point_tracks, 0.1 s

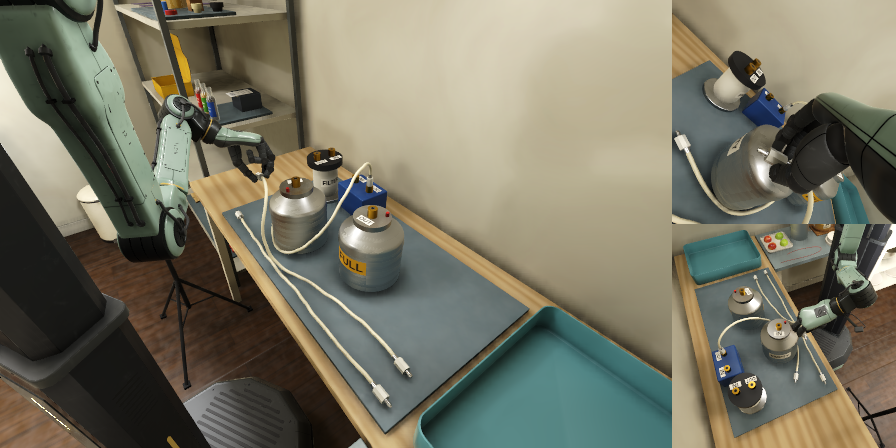R -222 -148 963, 32 82 48, 85 -47 25, 16, tips 19 35 148, 31 70 150, 8 70 150, -14 51 67. Base. Camera 712, -2 -79 -61
0: (240.6, 133.8, 0.905)
1: (253.6, 175.3, 0.959)
2: (264.7, 169.9, 0.968)
3: (0.019, 0.035, 0.148)
4: (0.031, 0.070, 0.150)
5: (0.008, 0.070, 0.150)
6: (-0.014, 0.051, 0.067)
base: (0.000, 0.000, 0.000)

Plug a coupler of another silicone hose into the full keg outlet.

0: (244.9, 128.9, 0.879)
1: (263.9, 170.7, 0.921)
2: (270.4, 167.0, 0.927)
3: (0.020, 0.050, 0.145)
4: (0.030, 0.062, 0.147)
5: (0.008, 0.064, 0.148)
6: (-0.014, 0.051, 0.068)
